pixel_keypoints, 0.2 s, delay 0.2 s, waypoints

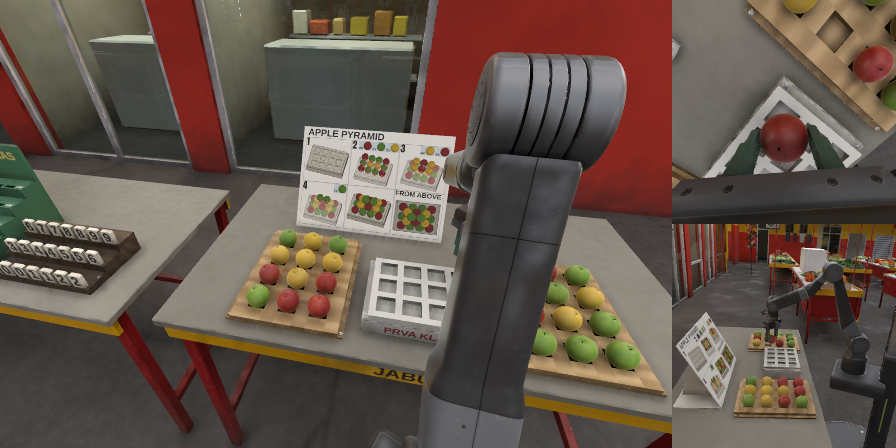R 320 81 761, 1 81 59, 55 49 -68, 55. Base. Camera 626, 0 -81 -59

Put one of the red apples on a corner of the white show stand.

R642490505618540501641563508 B500500500
